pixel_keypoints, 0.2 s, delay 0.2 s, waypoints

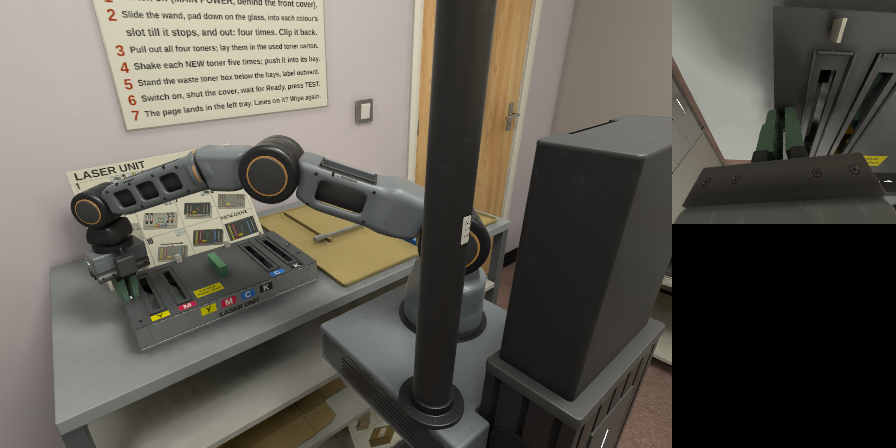R -423 137 774, 4 91 40, 66 -32 68, 8. Base. Camera 495, -4 -91 -40

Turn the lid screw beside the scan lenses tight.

R276519500286602503297596496 B500500500
